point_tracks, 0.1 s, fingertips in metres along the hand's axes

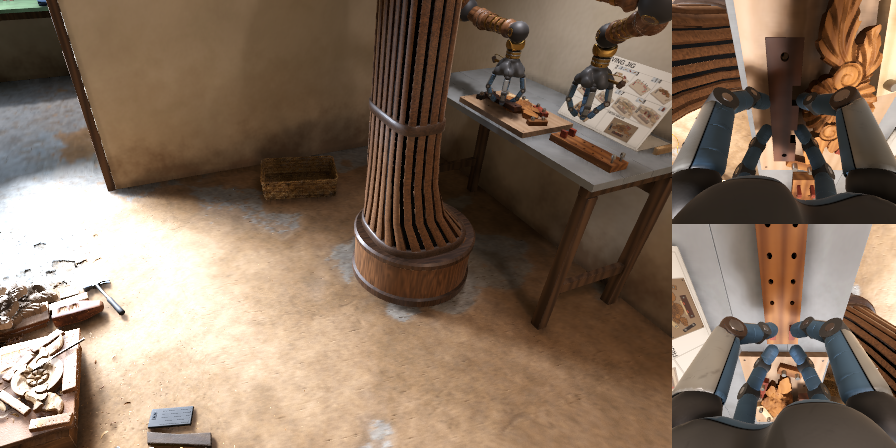R 944 -424 1755, -1 81 58, -92 -23 31, 33, tips 0 -26 179, 26 0 178, 0 26 179, -26 0 179. L 742 -556 2040, -1 81 58, 38 -54 75, 55, tips 0 38 179, 37 -1 178, 1 -37 177, -37 0 178. Base. Camera 808, 1 -81 -58
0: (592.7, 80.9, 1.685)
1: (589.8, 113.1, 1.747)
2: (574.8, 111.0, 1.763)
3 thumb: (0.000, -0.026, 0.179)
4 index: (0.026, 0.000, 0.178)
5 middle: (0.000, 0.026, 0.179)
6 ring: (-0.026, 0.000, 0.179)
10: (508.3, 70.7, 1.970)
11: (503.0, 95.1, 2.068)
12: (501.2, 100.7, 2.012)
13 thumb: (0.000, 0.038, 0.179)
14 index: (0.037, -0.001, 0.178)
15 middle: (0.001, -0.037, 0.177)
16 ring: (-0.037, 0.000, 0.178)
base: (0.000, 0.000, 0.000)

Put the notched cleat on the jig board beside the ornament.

0: (592.6, 80.8, 1.686)
1: (589.8, 113.1, 1.747)
2: (574.7, 111.0, 1.763)
4 index: (0.026, 0.000, 0.179)
5 middle: (0.000, 0.027, 0.179)
10: (506.6, 75.5, 1.981)
11: (501.4, 100.2, 2.073)
12: (499.8, 104.7, 2.028)
13 thumb: (0.000, 0.030, 0.176)
14 index: (0.032, 0.005, 0.176)
15 middle: (-0.004, -0.032, 0.175)
16 ring: (-0.028, 0.000, 0.175)
